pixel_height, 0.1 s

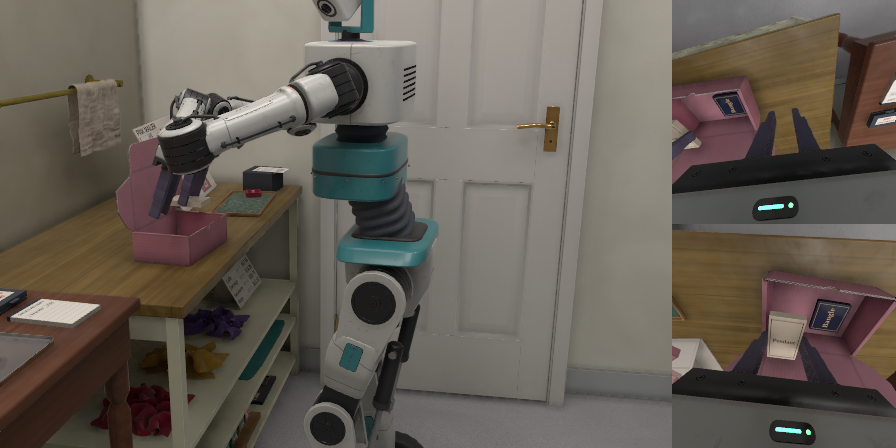R -390 450 1895, -33 94 9, -26 0 -97, 57. L -399 411 1609, -36 93 9, -24 0 -97, 31. Base. Camera 577, 0 26 96, 100 -1 0

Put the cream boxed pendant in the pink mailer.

R186213087500499501498 L159209166 B500500500
